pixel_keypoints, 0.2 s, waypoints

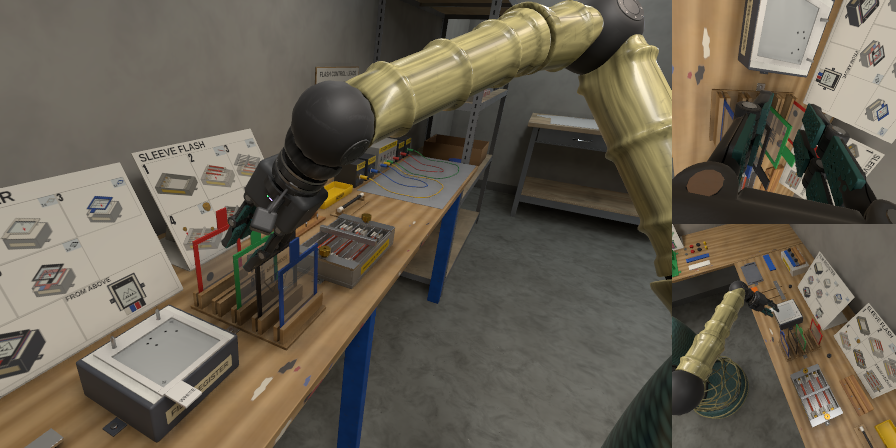R -122 28 552, -51 57 64, -68 -72 10, 34. Base. Camera 1364, 6 -91 -41

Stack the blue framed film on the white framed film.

R460392637455504597429478611 B500500500
